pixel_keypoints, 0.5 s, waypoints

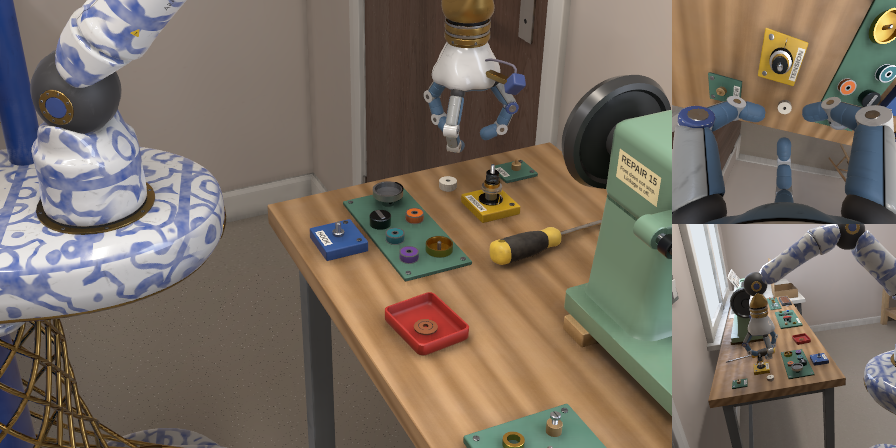R 179 -117 1407, 4 85 53, -99 10 -10, 45, tips 0 -31 132, 27 15 133, -26 15 133. Base. Camera 738, -3 -85 -53

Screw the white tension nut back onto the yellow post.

R612300533631411532590417532t500500500i500500500m500500500 B500500500
